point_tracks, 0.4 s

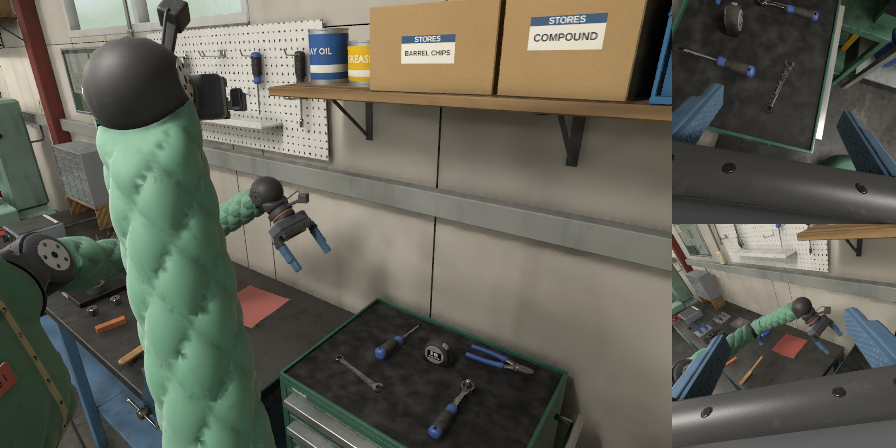R -188 -159 591, -7 -20 98, 100 -7 6, 110. L -63 87 1144, 58 81 -10, -59 33 -73, 110. Camera 824, -4 -92 -39
0: (168.5, 97.4, 0.474)
1: (145.4, 107.4, 0.588)
2: (243.7, 101.8, 0.595)
10: (284.7, 218.9, 1.155)
11: (294.3, 266.5, 1.096)
12: (326.1, 247.0, 1.191)

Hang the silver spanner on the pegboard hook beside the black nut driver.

0: (168.5, 97.5, 0.474)
1: (145.4, 107.4, 0.588)
2: (243.7, 101.7, 0.595)
10: (306.1, 250.5, 1.175)
11: (317.7, 296.4, 1.132)
12: (339.9, 283.1, 1.189)
